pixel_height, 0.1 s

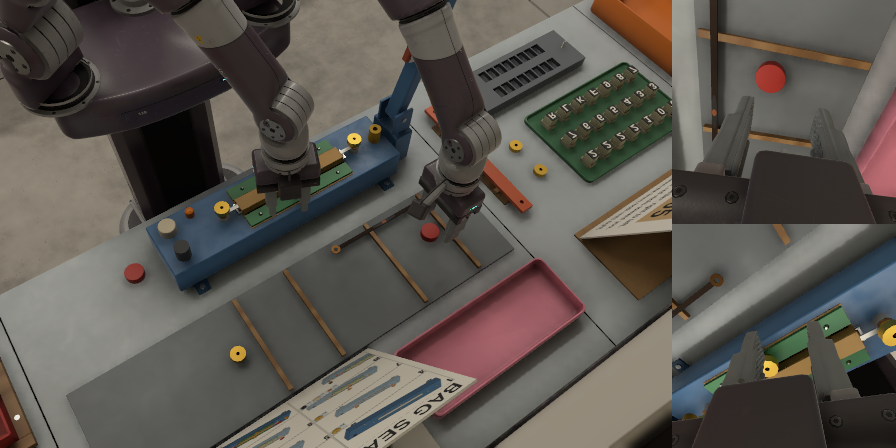R -39 854 547, 0 100 0, -98 0 -19, 40. L 216 894 544, -1 100 0, 57 1 -82, 52. Base. Camera 973, 4 86 51, 100 -5 0

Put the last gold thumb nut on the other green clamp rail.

R272238110500444500500 L439220078500500500500 B500500500
